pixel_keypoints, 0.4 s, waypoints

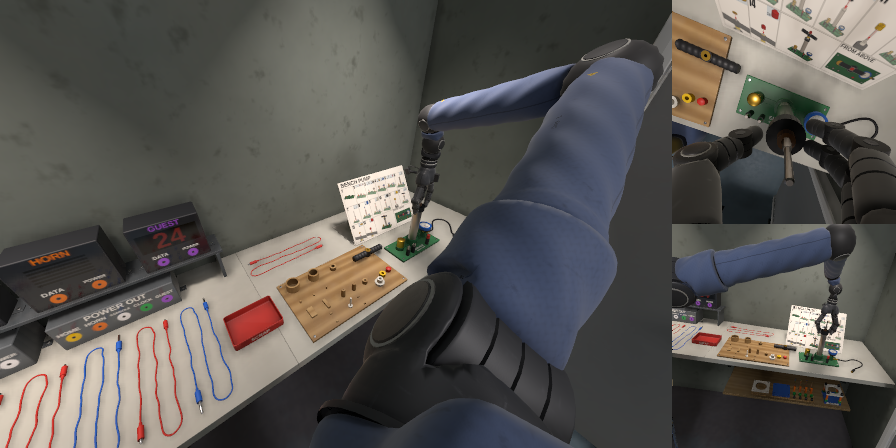R 355 -78 1019, 1 83 56, 59 -46 66, 55, tips 0 -39 177, 15 38 178, -15 38 178. Base. Head -57 33. Camera 701, 0 -83 -55

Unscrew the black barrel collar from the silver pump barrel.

R587432500579476505584467496t500508500i500492500m500493500 B500500500
